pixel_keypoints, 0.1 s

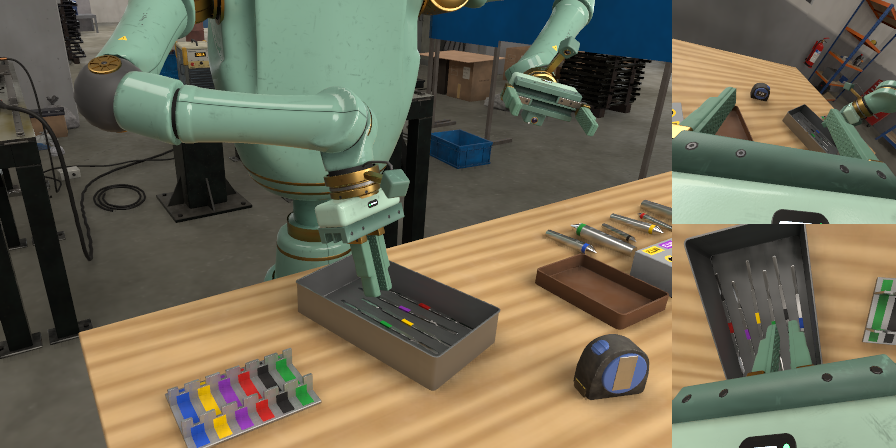R 53 77 714, 23 96 18, -68 29 -67, 13. L 336 -165 855, -12 53 -84, -97 -26 -2, 110. Camera 1289, 0 -91 -41

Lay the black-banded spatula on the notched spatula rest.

R522476503 L700302500
